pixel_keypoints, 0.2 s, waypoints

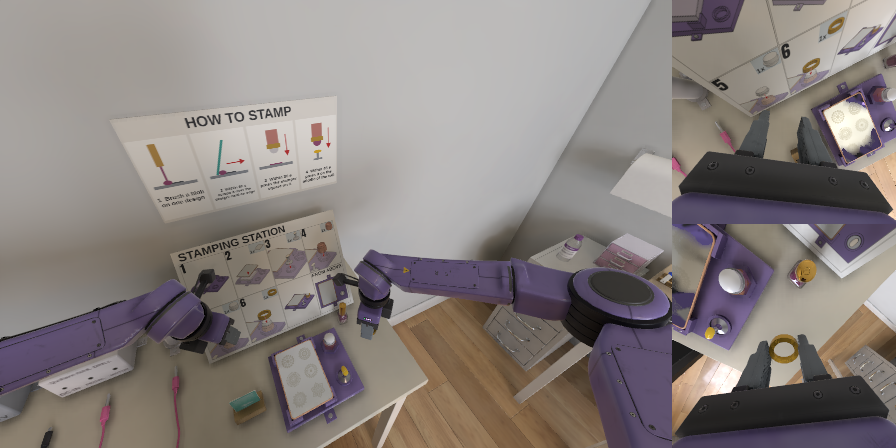R 85 261 642, 0 78 62, 33 -59 74, 39. L -251 250 564, 6 55 83, 98 13 -16, 40. Base. Camera 1464, 0 -78 -62

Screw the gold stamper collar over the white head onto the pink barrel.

R525606482525663488518635482 L361646500401668499376660501 B500500500
